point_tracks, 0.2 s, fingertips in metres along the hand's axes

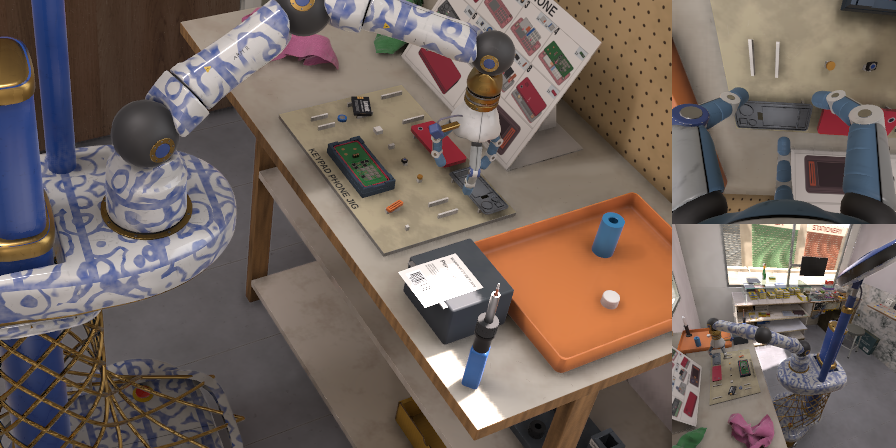R 233 -100 2033, -11 74 67, -4 -67 74, 78, tips 0 -52 146, 38 22 147, -39 22 146. Base. Camera 1351, 10 -73 -68
0: (476.3, 115.0, 1.953)
1: (466.7, 185.4, 1.997)
2: (460.0, 151.0, 2.069)
3 thumb: (0.000, -0.052, 0.146)
4 index: (0.038, 0.022, 0.147)
5 middle: (-0.039, 0.022, 0.146)
base: (0.000, 0.000, 0.000)

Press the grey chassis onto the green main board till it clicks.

0: (487.7, 122.4, 1.954)
1: (476.7, 190.5, 2.003)
2: (472.5, 158.8, 2.068)
3 thumb: (0.000, -0.043, 0.146)
4 index: (0.035, 0.021, 0.147)
5 middle: (-0.036, 0.021, 0.146)
